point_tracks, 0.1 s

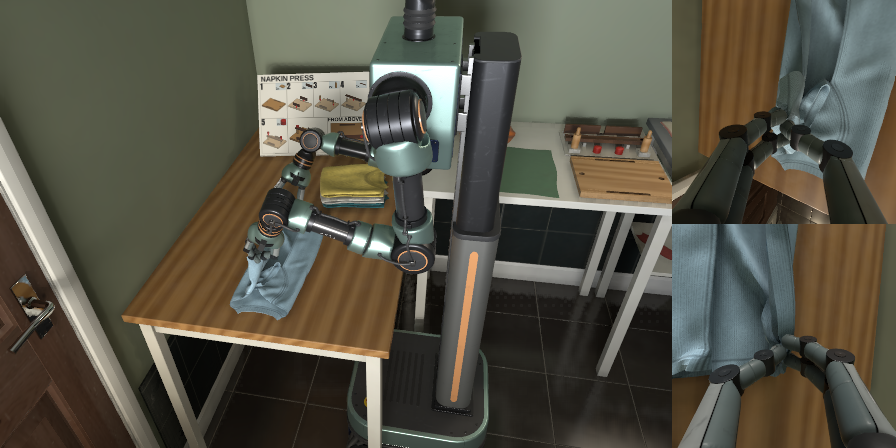R -168 -52 1600, -43 85 32, -90 -38 -21, 0, tips 0 -6 142, 12 5 145, -12 6 145. L -203 83 1335, -31 50 81, 92 38 12, 0, tips 0 4 144, 12 -5 148, -12 4 144. Base. Camera 1740, -5 -80 -60
0: (296.6, 172.5, 1.563)
1: (284.0, 207.5, 1.602)
2: (278.1, 205.0, 1.598)
3: (0.000, -0.006, 0.142)
4: (0.012, 0.005, 0.145)
5: (-0.012, 0.006, 0.145)
10: (266.3, 232.3, 1.238)
11: (260.5, 256.1, 1.336)
12: (253.3, 253.3, 1.334)
13: (0.000, 0.004, 0.144)
14: (0.012, -0.005, 0.148)
15: (-0.012, 0.004, 0.144)
base: (0.000, 0.000, 0.000)

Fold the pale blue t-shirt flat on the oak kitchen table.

0: (299.2, 173.6, 1.563)
1: (285.3, 208.0, 1.603)
2: (279.5, 205.3, 1.599)
3: (0.000, 0.012, 0.132)
4: (0.012, -0.009, 0.137)
5: (-0.012, -0.010, 0.137)
10: (273.1, 235.7, 1.238)
11: (265.8, 258.3, 1.337)
12: (258.6, 255.5, 1.334)
13: (0.000, -0.011, 0.136)
14: (0.012, 0.011, 0.140)
15: (-0.012, 0.010, 0.140)
